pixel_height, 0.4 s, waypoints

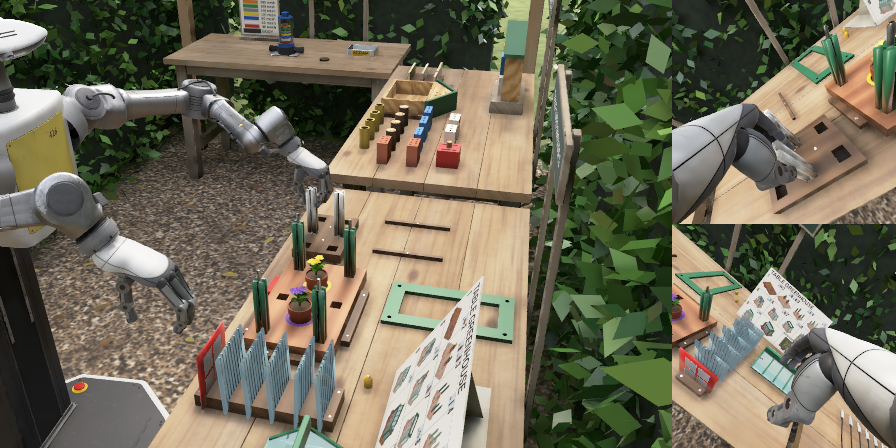R -289 624 839, 0 100 0, 99 0 -15, 68, tips 12 9 134, 25 93 136, 6 93 136, -11 93 132. L -71 802 1590, 0 100 0, -96 0 27, 20, tips 15 -30 134, 25 -65 136, 6 -67 136, -11 -61 132. Base. Camera 926, 0 48 88, 100 1 0

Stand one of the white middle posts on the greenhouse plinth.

R157314302499499501501t500499500i500500500m500500500r500499500 L312197133500500500484t502481494i499511496m500505498r500501500 B500500500
